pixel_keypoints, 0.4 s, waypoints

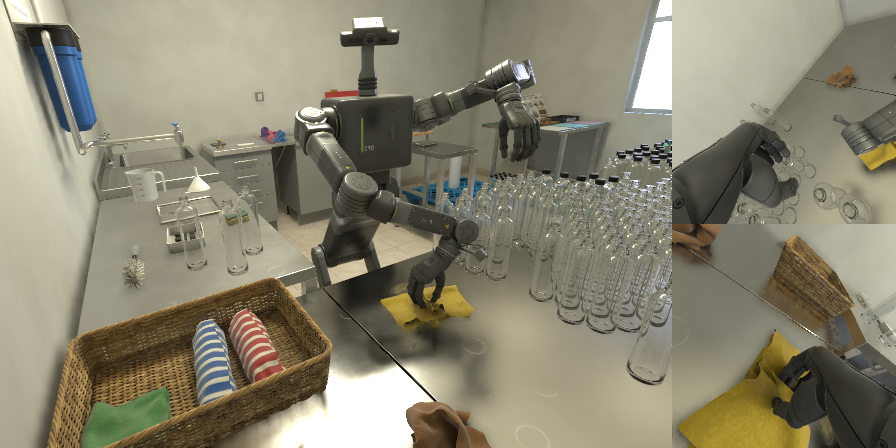R 257 217 999, 4 92 38, -94 16 -29, 21, tips 15 31 123, 21 66 125, 4 66 125, -13 63 122, -27 64 109. L 467 -185 959, 4 92 38, -17 -37 91, 31, tips 15 -24 124, 21 -70 125, 4 -70 125, -12 -71 121, -27 -72 110. Base. Camera 604, -4 -92 -38

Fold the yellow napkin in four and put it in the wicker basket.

R594558502593613498587615504t503527490i499484496m500491498r500497500l500497500 L678326500665393504679400496t500500500i500501500r500500500l500500500 B500500500
